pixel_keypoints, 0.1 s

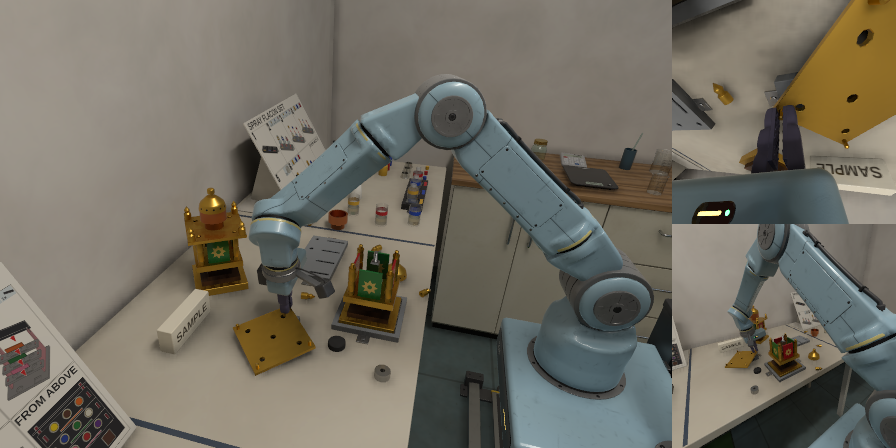R -97 157 873, 1 80 60, -28 58 -77, 5. Base. Camera 590, 3 -89 -46

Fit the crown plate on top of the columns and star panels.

R444546498450611495448622500 B500500500
